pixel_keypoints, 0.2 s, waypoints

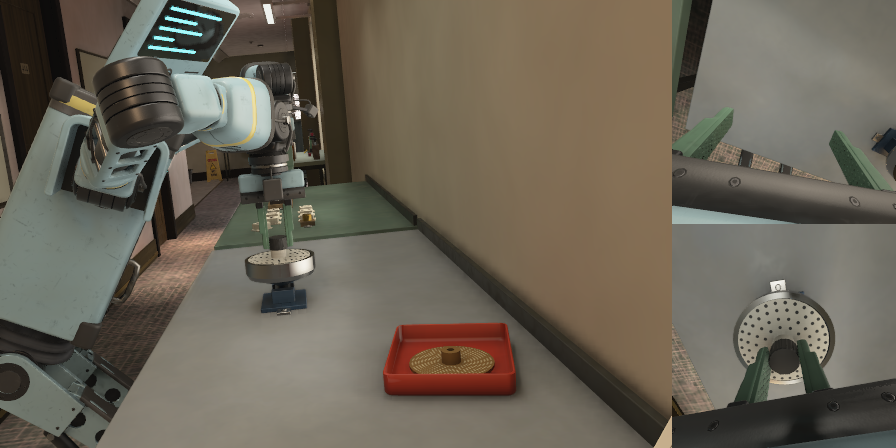R -103 29 1139, 9 98 16, 99 -11 13, 30. L -119 -119 1471, 9 98 17, 27 14 -95, 110. Base. Camera 333, -9 -98 -17

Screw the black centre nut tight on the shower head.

R434422500416527499466519501 L442342500 B499500500
